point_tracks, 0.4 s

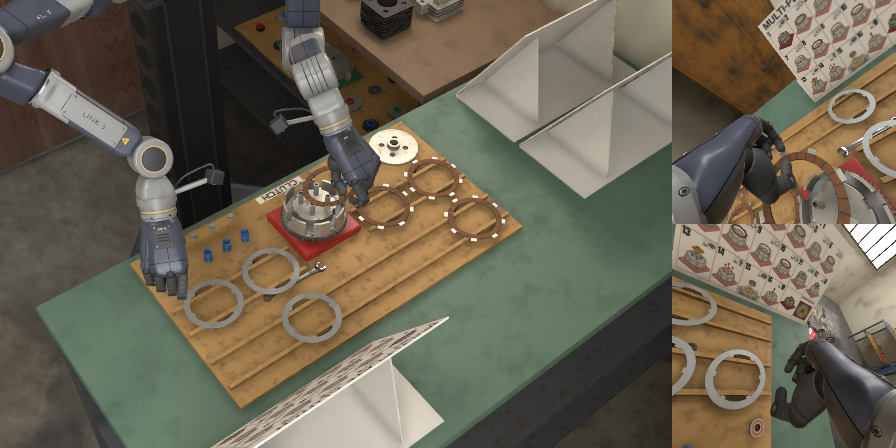R -273 106 1486, -3 65 76, 22 75 -62, 13, tips 17 27 107, 17 67 108, 6 43 75, -10 40 66, -22 40 59. L 25 -44 1561, 2 69 72, -62 -56 55, 6, tips 18 -32 107, 18 -60 107, 6 -45 62, -10 -43 56, -22 -42 51. Base. Camera 1303, 3 -65 -76
0: (171.0, 240.6, 1.394)
1: (177.7, 276.4, 1.496)
2: (179.7, 291.3, 1.475)
3: (0.017, 0.027, 0.107)
4: (0.017, 0.067, 0.108)
5: (0.006, 0.043, 0.075)
6: (-0.010, 0.040, 0.066)
7: (-0.022, 0.040, 0.059)
10: (348.2, 149.9, 1.474)
11: (344.1, 195.2, 1.568)
12: (352.9, 202.9, 1.554)
13: (0.018, -0.032, 0.107)
14: (0.018, -0.060, 0.107)
15: (0.006, -0.045, 0.062)
16: (-0.010, -0.043, 0.056)
17: (-0.022, -0.042, 0.051)
base: (0.000, 0.000, 0.000)

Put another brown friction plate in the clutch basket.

0: (171.0, 240.6, 1.394)
1: (177.7, 276.5, 1.496)
2: (179.7, 291.4, 1.475)
3: (0.017, 0.027, 0.106)
10: (330.6, 148.4, 1.482)
11: (328.3, 194.1, 1.575)
12: (334.9, 200.1, 1.564)
13: (0.018, -0.036, 0.104)
14: (0.019, -0.054, 0.104)
16: (-0.010, -0.044, 0.056)
17: (-0.022, -0.042, 0.050)
